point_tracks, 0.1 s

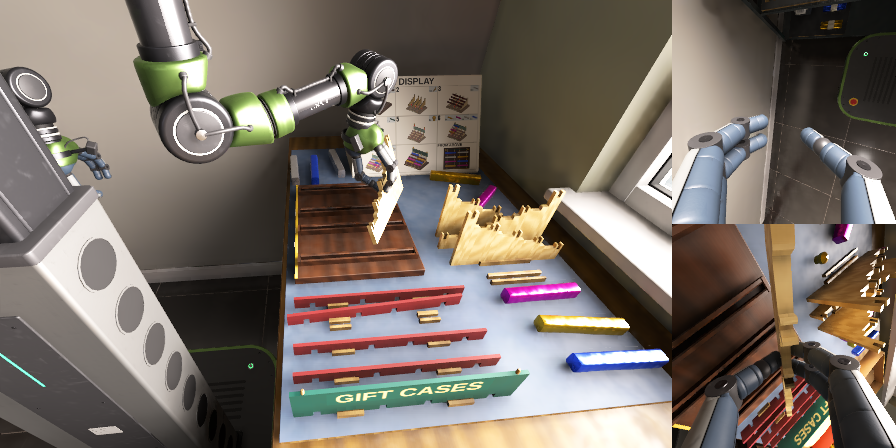R 106 -88 706, 42 85 33, 81 -19 -55, 2, tips 0 -9 144, 12 10 146, -12 10 146. L -592 -102 763, 6 42 90, 10 90 -43, 36, tips 0 27 146, 12 -26 147, -12 -26 147. Base. Camera 523, 1 -77 -64
0: (360.8, 135.9, 0.666)
1: (376.8, 186.0, 0.712)
2: (385.4, 183.6, 0.700)
3: (0.000, -0.009, 0.144)
4: (0.012, 0.010, 0.146)
5: (-0.012, 0.010, 0.146)
10: (54.6, 151.7, 0.654)
11: (95.1, 191.7, 0.751)
12: (100.1, 172.9, 0.775)
13: (0.000, 0.027, 0.146)
14: (0.012, -0.026, 0.147)
15: (-0.012, -0.026, 0.147)
base: (0.000, 0.000, 0.000)

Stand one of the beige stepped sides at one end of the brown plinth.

0: (359.1, 126.8, 0.692)
1: (370.1, 177.6, 0.735)
2: (377.1, 176.5, 0.722)
3: (0.000, 0.020, 0.126)
4: (0.012, -0.019, 0.129)
5: (-0.012, -0.017, 0.131)
10: (54.5, 151.7, 0.654)
11: (95.0, 191.8, 0.751)
12: (100.1, 172.9, 0.774)
